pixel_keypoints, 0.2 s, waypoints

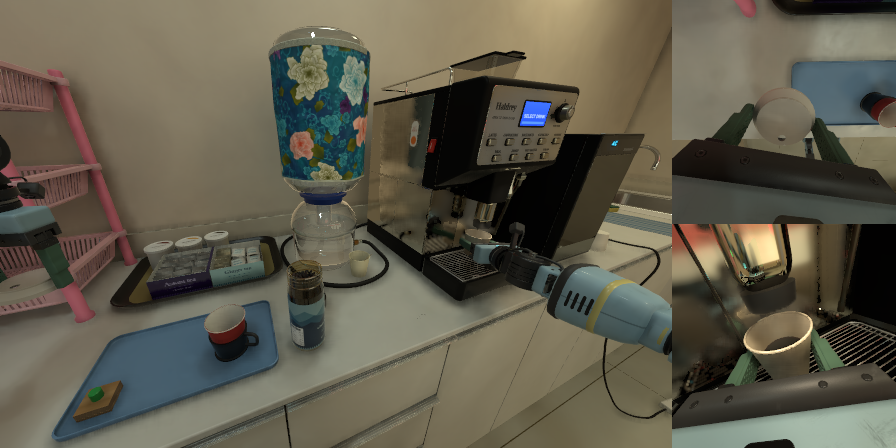R 445 58 720, 2 -25 97, 100 1 -1, 64. L -498 94 366, 0 93 38, 99 -5 12, 81. Base. Head -17 22. Camera 433, 0 -93 -38

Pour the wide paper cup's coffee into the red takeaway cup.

R662547500624525500647525500 L155480499229580499163588500 B500500500
